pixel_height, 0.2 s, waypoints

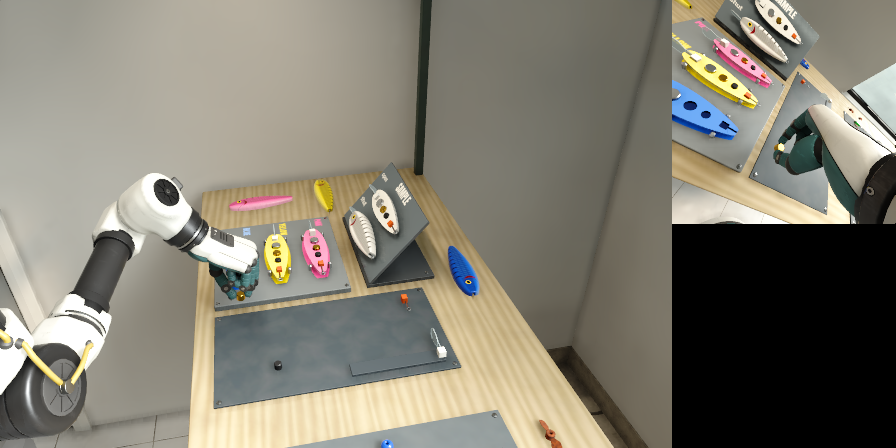R -186 587 728, 0 100 -1, 98 0 18, 3, tips 15 34 124, 16 59 125, 7 44 65, -9 40 58, -21 40 53. Base. Camera 646, -2 53 85, 100 4 0

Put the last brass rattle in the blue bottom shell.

R238269058501499500498t500507498i501494498m500500499r499500499l500501499 B500500501
